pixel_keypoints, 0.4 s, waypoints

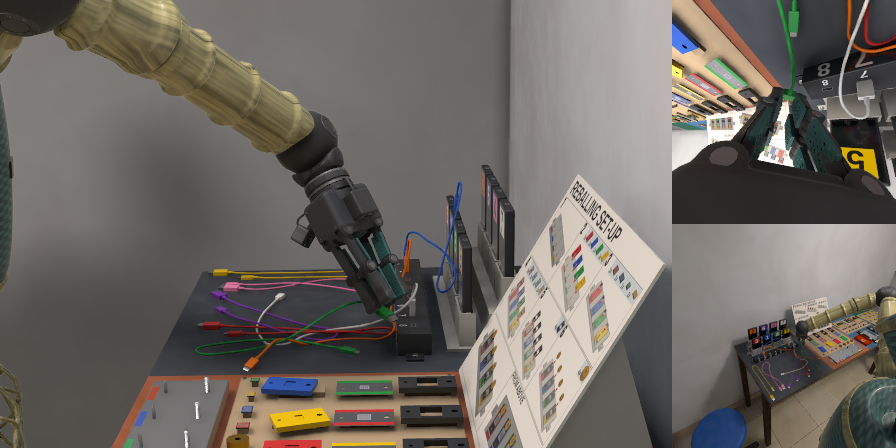R 62 89 1463, 44 86 -24, 71 -18 68, 15. Base. Camera 521, -3 -97 -23

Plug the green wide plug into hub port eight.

R529456499547585506560582496 B500500500
